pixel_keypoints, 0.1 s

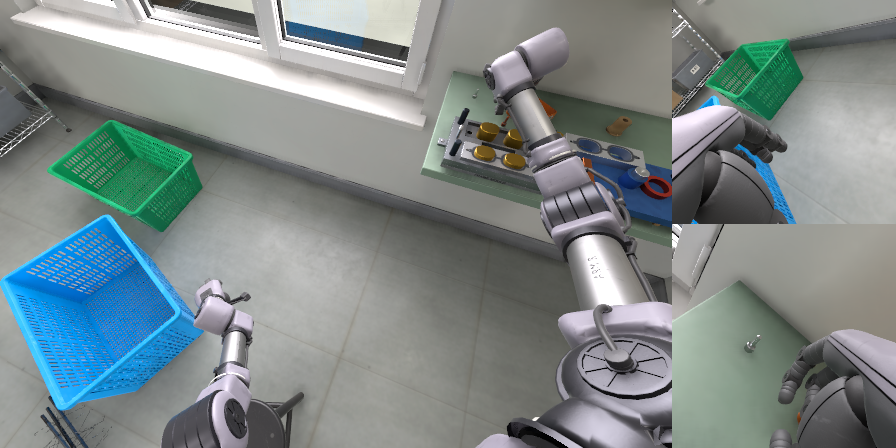R 432 -313 776, 7 52 85, 37 -81 46, 11, tips 15 28 108, 22 65 110, 5 43 74, -11 40 66, -27 38 59. L -347 235 907, 0 49 87, 62 68 -38, 96, tips 15 12 123, 26 -105 124, 5 -106 125, -16 -106 122, -40 -102 103. Base. Camera 1384, 0 -49 -87

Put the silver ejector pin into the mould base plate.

R676250513655321512657311511t500500500i500499500m500500499r500500500l500500500 L375593500
